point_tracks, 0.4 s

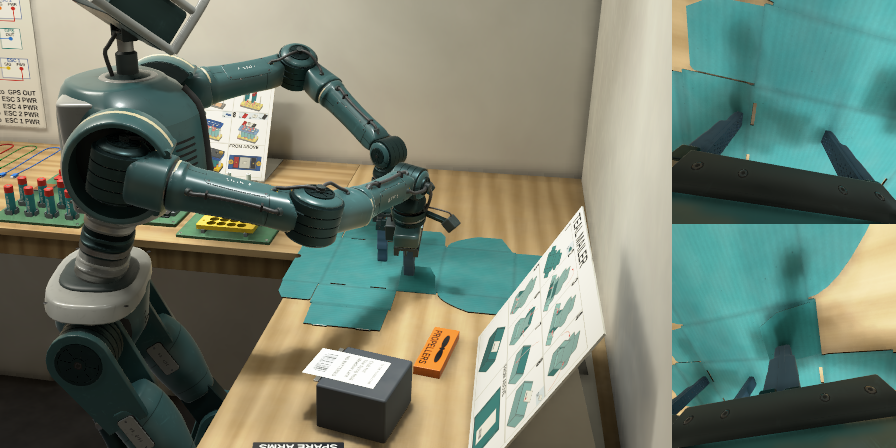R 146 88 1734, 5 81 59, -19 59 -79, 0. L 111 44 1884, 1 92 38, -21 38 -90, 110. Base. Camera 779, 0 -92 -38
0: (408.3, 218.7, 1.663)
1: (408.9, 264.2, 1.742)
2: (407.6, 270.5, 1.726)
10: (386.8, 191.5, 1.838)
11: (381.2, 255.6, 1.825)
12: (390.6, 231.8, 1.942)
base: (0.000, 0.000, 0.000)

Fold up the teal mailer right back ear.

0: (404.2, 221.2, 1.583)
1: (406.6, 260.5, 1.676)
2: (405.5, 268.3, 1.662)
10: (386.3, 198.5, 1.841)
11: (380.3, 262.6, 1.829)
12: (390.0, 238.4, 1.946)
base: (0.000, 0.000, 0.001)
